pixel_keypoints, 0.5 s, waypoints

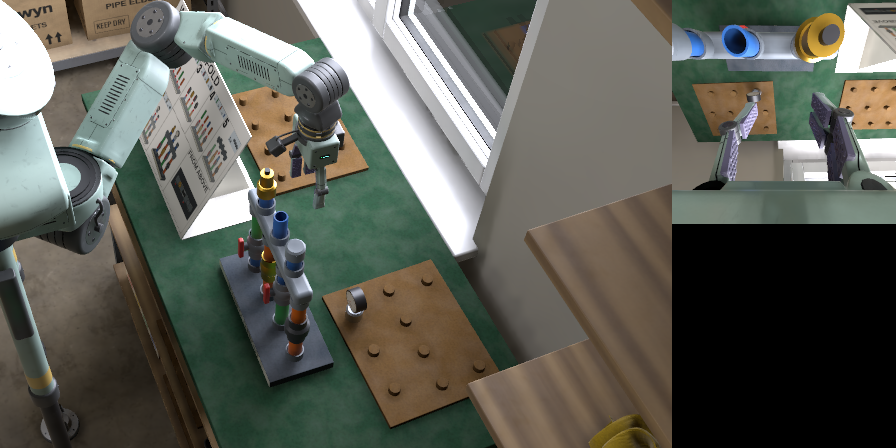R -45 -70 1773, -9 60 79, -38 -76 53, 68. Base. Camera 2431, 8 -61 -79

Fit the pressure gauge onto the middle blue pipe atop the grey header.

R520461540521550538502496537 B500500500
